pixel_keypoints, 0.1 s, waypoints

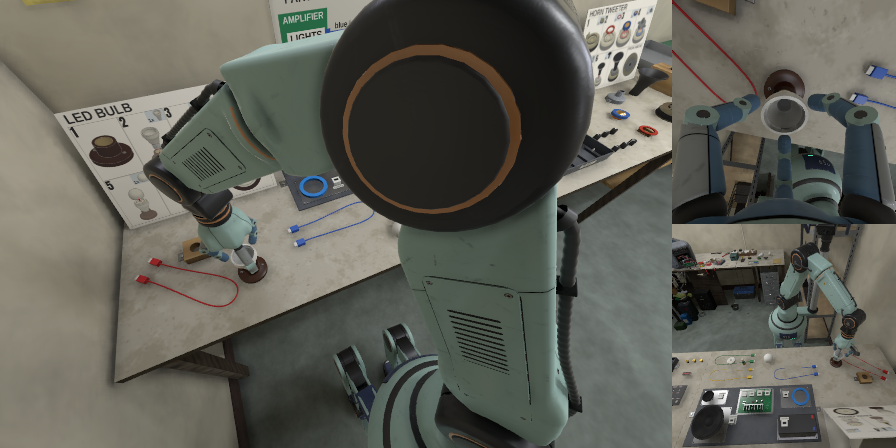R -209 67 558, 0 56 83, 99 -14 9, 62, tips 0 -39 146, 34 20 146, -34 20 147. Base. Head -23 56. Camera 587, 0 -56 -83

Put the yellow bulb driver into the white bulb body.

R385485462389538470422531468t500508500i492495500m508495500 E505499
